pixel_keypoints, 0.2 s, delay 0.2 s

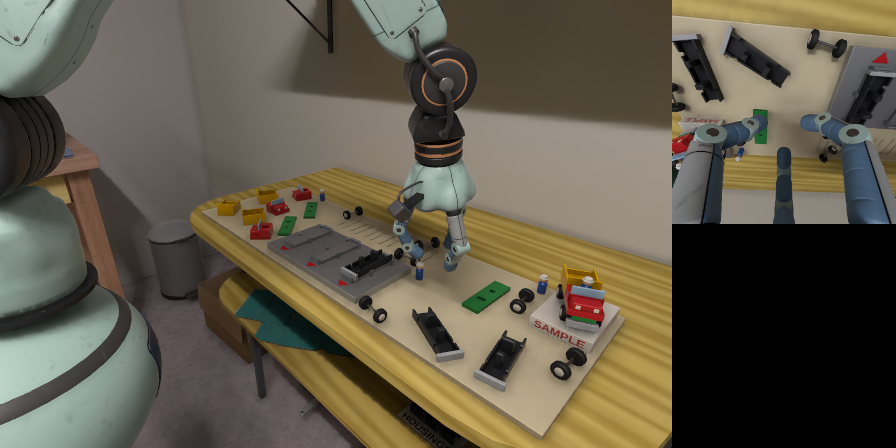R 154 40 575, 14 84 52, -28 -47 84, 43, tips 0 -30 147, 26 15 146, -25 14 146. Base. Camera 384, -2 -91 -41

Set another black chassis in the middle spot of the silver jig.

R672491344680625367650584370t500500500i499500500m500501500 B500500500
